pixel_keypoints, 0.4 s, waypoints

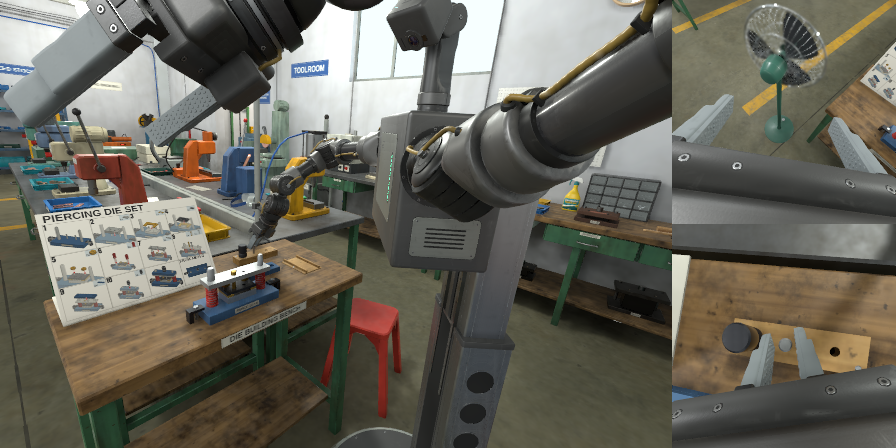R -331 82 1279, -53 73 43, 39 -24 89, 24. L -168 -79 243, -83 53 13, 7 -14 99, 110. Base. Camera 536, 6 -95 -29

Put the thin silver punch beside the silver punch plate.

R430497500416531508418528492 L404198499 B500500500
